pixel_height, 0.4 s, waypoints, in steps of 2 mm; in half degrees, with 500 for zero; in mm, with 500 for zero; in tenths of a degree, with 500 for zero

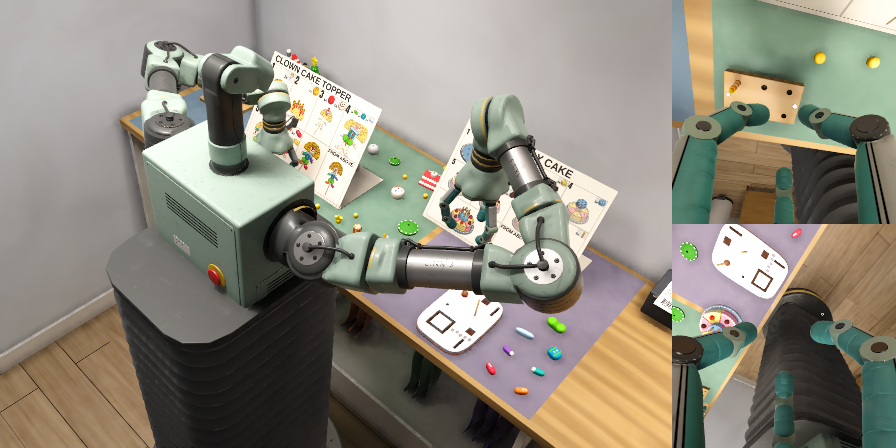R 293 846 911, 0 100 0, -66 1 -75, 53, tips 0 -35 147, 30 17 147, -30 18 146. L -114 1140 1412, 1 100 0, 100 -1 -4, 58, tips 0 23 146, 20 -11 146, -56 -33 147. Base. Camera 2018, 3 68 73, 100 -4 0

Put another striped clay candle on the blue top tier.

R471224586500500500499t500500500i500500500m500500500 L260165434499475501499t500500500i500500500m500500500 B500500500
